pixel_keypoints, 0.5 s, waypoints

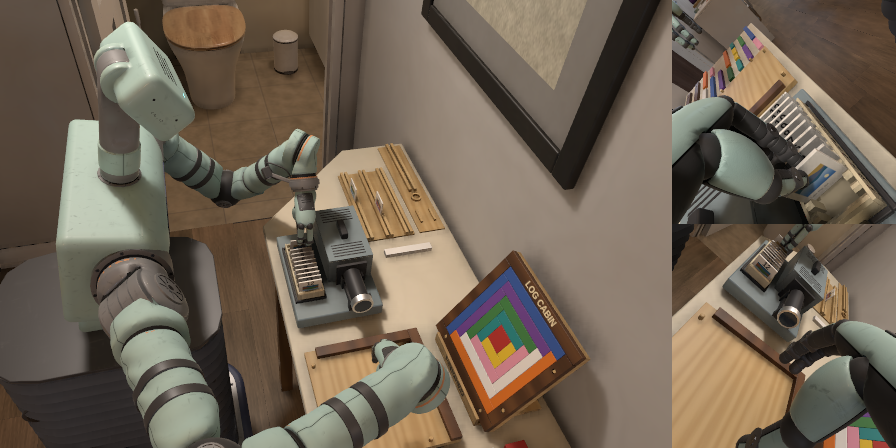R 77 261 936, -5 70 71, -9 -71 70, 68, tips 13 -1 104, 18 80 105, 4 79 105. L -77 36 1248, -9 74 66, -26 -66 70, 0, tips 13 -32 104, 18 -43 105, 3 -44 105. Base. Camera 1013, 5 -71 -71

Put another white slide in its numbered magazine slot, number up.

R553670500548768498541693502t500499501i500500500 L464465502463521503465530503t500492498i499505498m500504498 B500500500
